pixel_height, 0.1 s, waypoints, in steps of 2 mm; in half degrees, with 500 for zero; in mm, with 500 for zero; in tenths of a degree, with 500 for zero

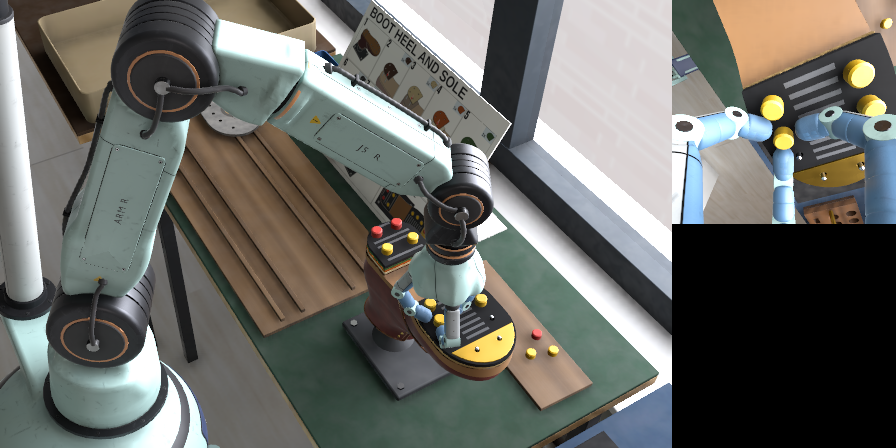R 143 923 711, 1 100 0, 92 -1 -39, 22, tips 0 -19 132, 17 9 132, -17 9 132. Base. Camera 1947, 0 72 70, 100 -1 0

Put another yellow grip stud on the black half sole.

R439323512500500500502t500500500i501501500m499501500 B500500500
